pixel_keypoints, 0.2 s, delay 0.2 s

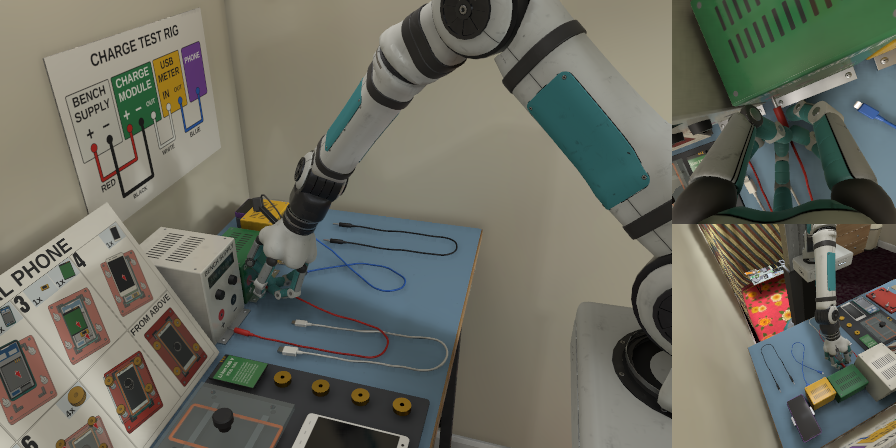R -125 115 1040, -40 76 51, 90 42 9, 3, tips 0 3 128, 17 -6 147, 9 10 133, -10 9 131, -18 -6 146. Base. Camera 647, -4 -87 -50

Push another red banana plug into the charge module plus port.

R455520497425585500433591499t500502498i500500501m494495494r507496495l500500500 B500500500
